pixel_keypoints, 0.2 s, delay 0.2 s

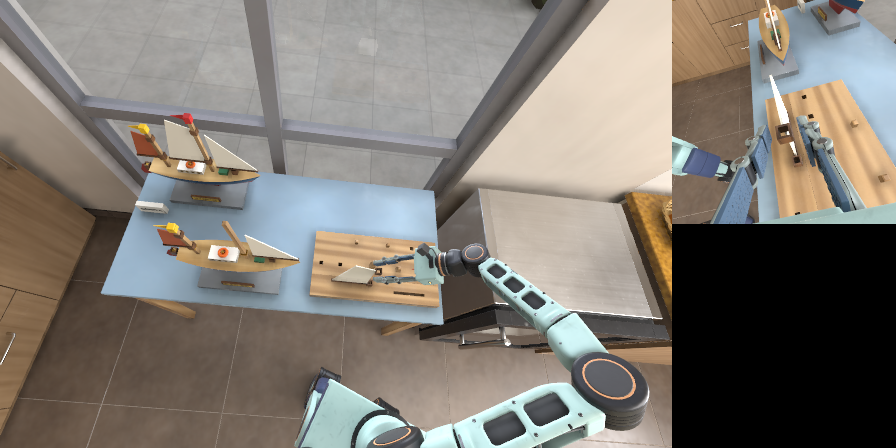R 140 146 946, -81 18 55, 8 -91 42, 40. Base. Camera 1076, 8 -42 -91

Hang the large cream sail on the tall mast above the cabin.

R581563500544574509544564492 B500500500
